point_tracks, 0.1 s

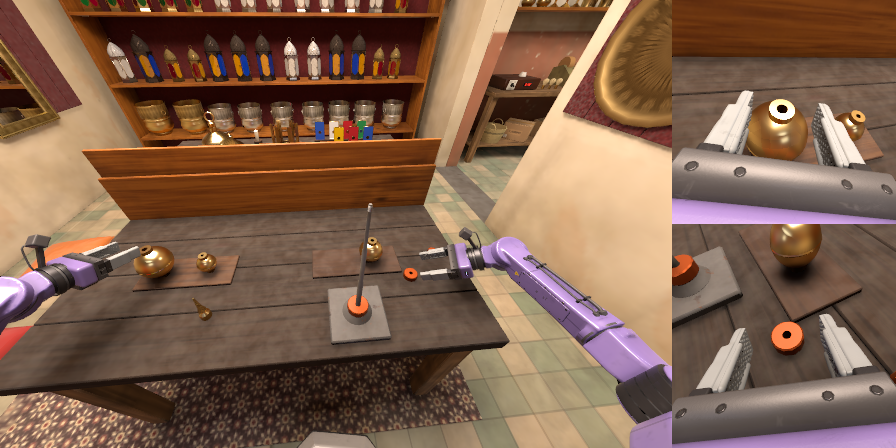R 276 129 696, -84 24 49, 24 -64 73, 70. L -581 73 613, 22 -34 91, 97 16 -18, 62. Base. Head 4 41. Camera 622, 0 -75 -66
0: (467.5, 258.4, 0.637)
1: (424.6, 276.4, 0.663)
2: (423.2, 253.8, 0.728)
10: (64.5, 273.8, 0.503)
11: (134.7, 252.2, 0.605)
12: (110.6, 246.9, 0.620)
base: (0.000, 0.000, 0.000)
head: (0.066, 0.720)

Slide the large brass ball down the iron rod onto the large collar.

10: (79.1, 271.1, 0.527)
11: (144.3, 250.8, 0.629)
12: (120.8, 245.8, 0.643)
head: (0.064, 0.720)
